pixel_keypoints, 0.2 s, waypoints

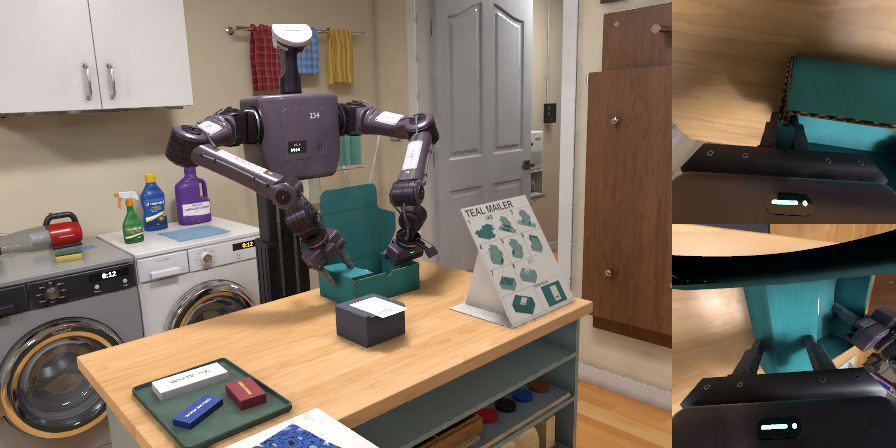R 14 136 1546, 49 73 49, 64 -67 37, 60. L 188 158 1691, -12 84 53, -79 24 -56, 14. Base. Camera 1366, -5 -98 -20

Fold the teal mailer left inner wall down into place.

R494525512498591504516571507 L570535500559584505565580502 B500500500
